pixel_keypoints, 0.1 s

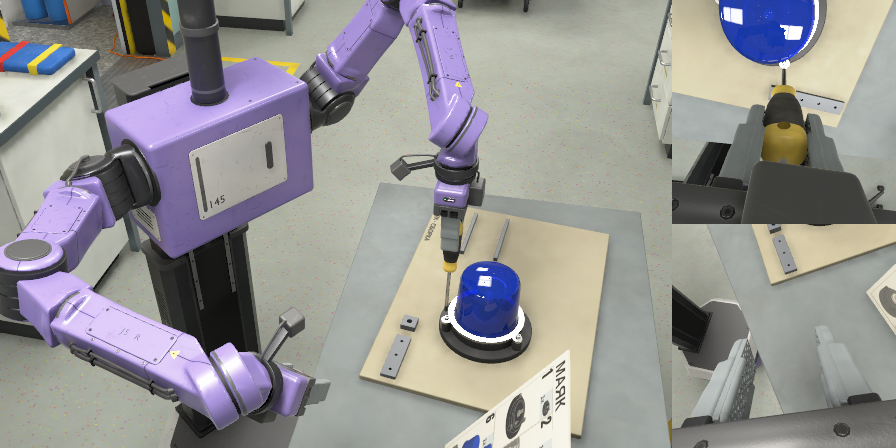R -46 216 1002, 38 17 91, 86 29 -41, 50. L 193 20 1222, 5 79 61, -30 59 -75, 32. Base. Camera 1864, -3 -79 -61

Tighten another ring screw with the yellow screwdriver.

R425736500 L617429502613524511615513492 B500500500
